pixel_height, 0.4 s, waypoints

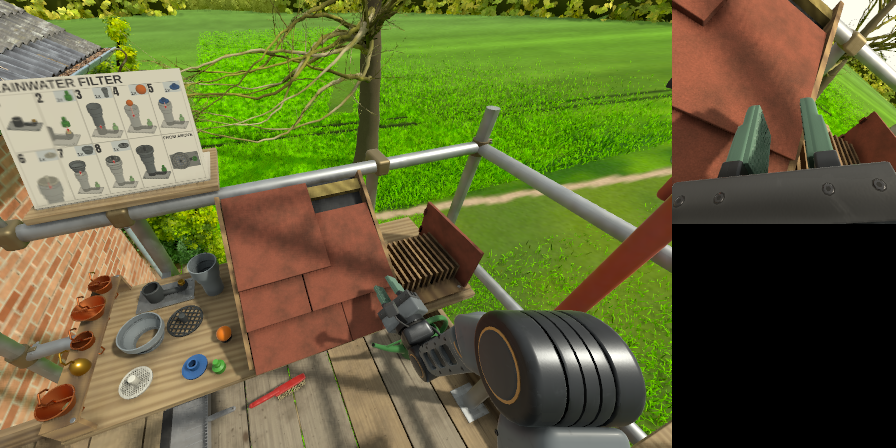R 129 573 403, -38 -4 93, 66 -71 24, 30. Base. Head 52 42. Camera 737, 0 67 75, 100 0 0

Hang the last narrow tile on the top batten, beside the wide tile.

R438282147482501539500 B500500500
